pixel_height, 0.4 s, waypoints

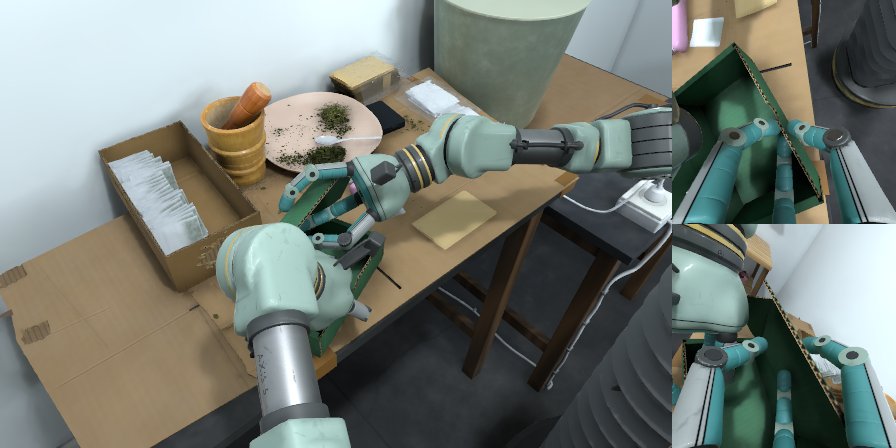R -57 479 459, -90 27 -33, -37 -10 92, 44, tips 0 -30 147, 26 15 147, -26 15 146. L -3 578 404, 30 86 43, 84 -2 -54, 10, tips 0 13 147, 11 -6 146, -12 -6 146. Base. Camera 619, -1 72 69, 100 2 0

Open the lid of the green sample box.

R298215157499485511499i499500500m500500500 L341300041t500500500i500501500m500500500 B500500500
